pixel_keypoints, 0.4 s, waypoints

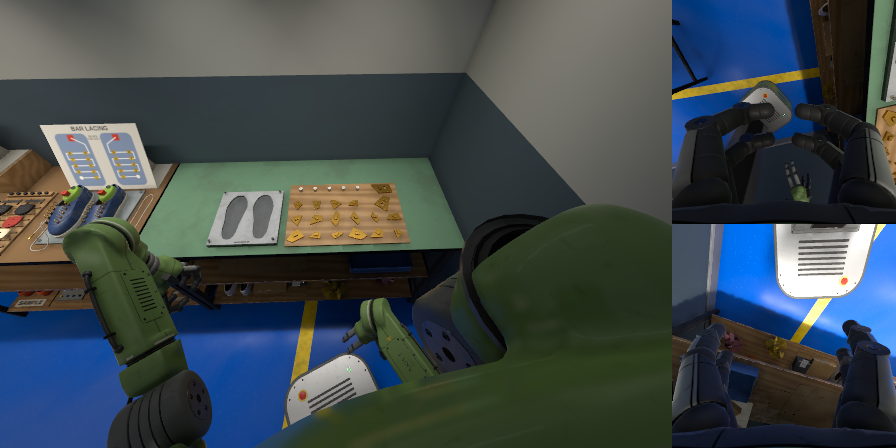R 103 380 773, 0 59 81, -91 34 -25, 126, tips 18 -74 147, 18 74 147, -18 74 147, -18 -74 147. L -398 185 600, 4 60 80, 28 -77 57, 19, tips 18 18 131, 18 -17 131, -18 -17 131, -18 17 131. Base. Head -25 54. Camera 1643, 0 -59 -81

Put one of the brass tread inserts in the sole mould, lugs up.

R533653496547651497510680497i500500500m500500500r500500500 L319576495353596492345613500t500500500i500500500m500500500r500500500 B523476476
